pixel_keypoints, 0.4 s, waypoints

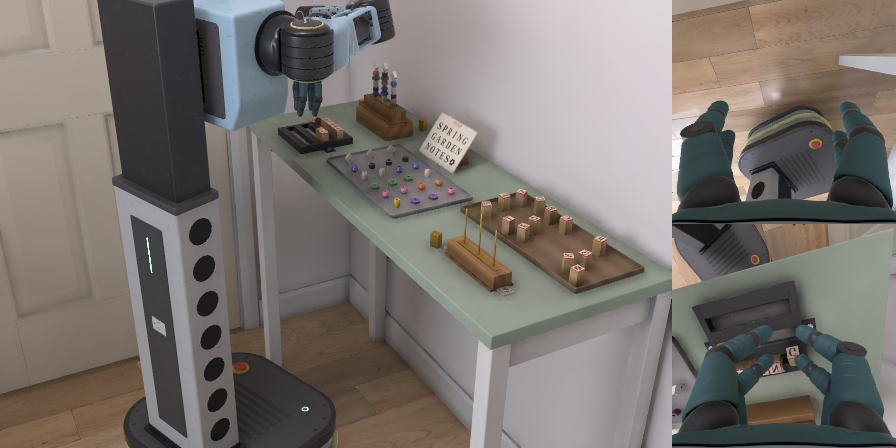R -75 -291 2117, -8 89 44, -23 -45 86, 24, tips 19 -20 131, 19 20 131, -19 20 131, -19 -20 131. L -437 105 2288, 1 88 47, 95 -15 26, 112, tips 19 66 131, 19 -66 131, -19 -66 131, -19 66 131. Base. Camera 1626, -1 -88 -47

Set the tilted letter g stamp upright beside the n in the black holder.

R469257504472330507466323502i500500500m500500500r500500500 L334498500 B500500500
